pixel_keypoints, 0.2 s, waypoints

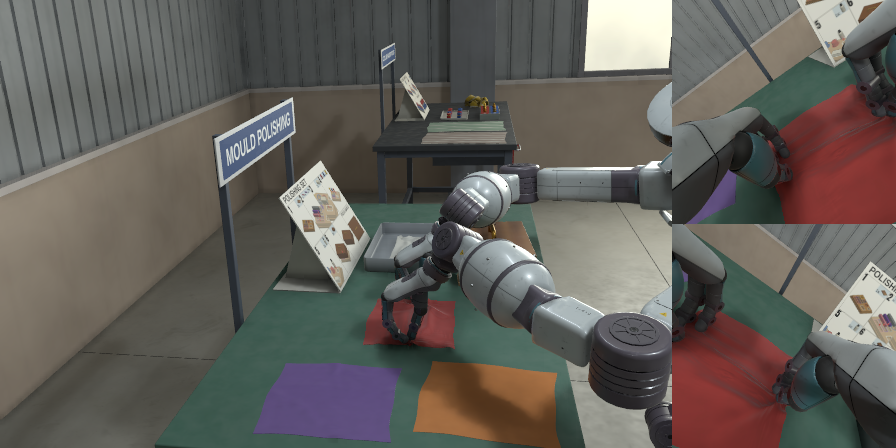R 199 182 1676, 5 95 32, -98 -1 21, 0, tips 20 49 154, 33 56 153, 5 60 155. L 159 245 1499, 6 95 32, 98 1 -22, 4, tips 21 -47 154, 30 -82 154, 6 -61 155. Base. Camera 733, -6 -95 -31

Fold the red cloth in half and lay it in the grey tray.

R575542502582608501571608502t504526490i496490495m501492496 L567590501572662501564662500t503475491i500513496m501507496 B500500500
